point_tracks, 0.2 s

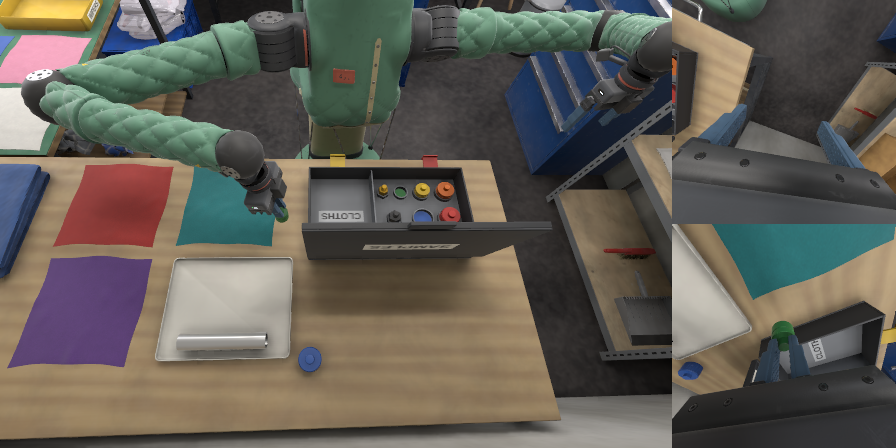R -138 -36 775, 20 45 87, 15 -89 42, 14. L 633 -255 801, -4 42 91, 97 -18 13, 100. Base. Camera 825, 4 -42 -91
0: (258.5, 180.5, 0.670)
1: (276.9, 214.3, 0.768)
2: (280.1, 202.0, 0.782)
10: (627.4, 83.0, 0.692)
11: (606.1, 118.7, 0.809)
12: (564.7, 125.3, 0.793)
base: (0.000, 0.000, 0.000)

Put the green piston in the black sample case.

0: (277.4, 173.0, 0.680)
1: (291.9, 207.8, 0.777)
2: (296.1, 198.1, 0.789)
10: (627.4, 83.0, 0.692)
11: (606.0, 118.7, 0.809)
12: (564.7, 125.3, 0.793)
